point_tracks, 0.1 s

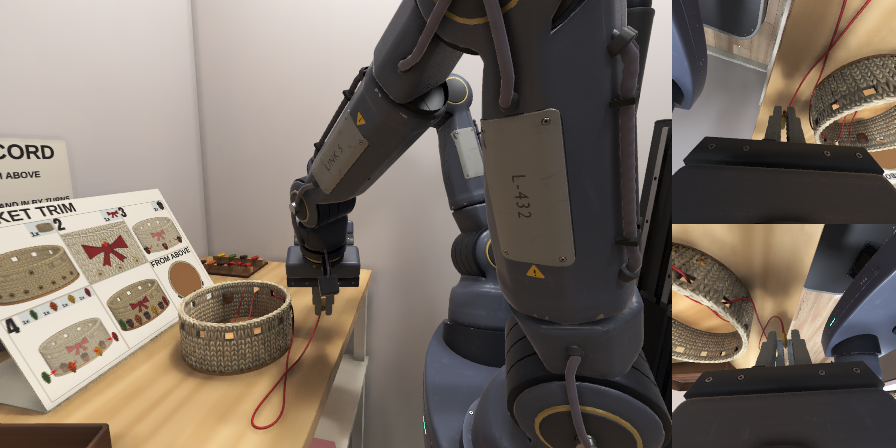R -23 115 624, 1 97 -24, 100 0 3, 21. L -22 143 580, -2 80 59, -100 0 -3, 7. Base. Camera 347, 1 -98 -20
0: (323.0, 222.1, 0.652)
1: (312.0, 284.6, 0.623)
2: (333.7, 284.5, 0.625)
10: (322.2, 253.9, 0.509)
11: (314.7, 305.7, 0.580)
12: (330.2, 305.6, 0.581)
base: (0.000, 0.000, 0.000)

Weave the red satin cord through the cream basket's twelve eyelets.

0: (323.2, 224.9, 0.652)
1: (312.1, 287.6, 0.623)
2: (333.9, 287.5, 0.624)
10: (322.2, 253.9, 0.509)
11: (316.7, 305.7, 0.580)
12: (328.3, 305.6, 0.580)
